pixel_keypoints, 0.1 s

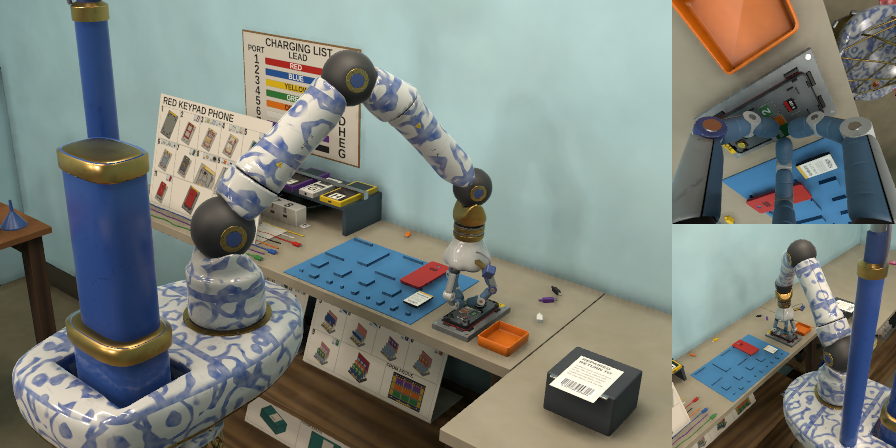R 254 161 1658, -1 92 39, -98 -9 17, 12, tips 0 -14 133, 12 7 133, -12 7 132. Base. Camera 838, 0 -92 -39

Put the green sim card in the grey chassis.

R639543497641625498628623497t500500500i500500500m500500500 B500500500
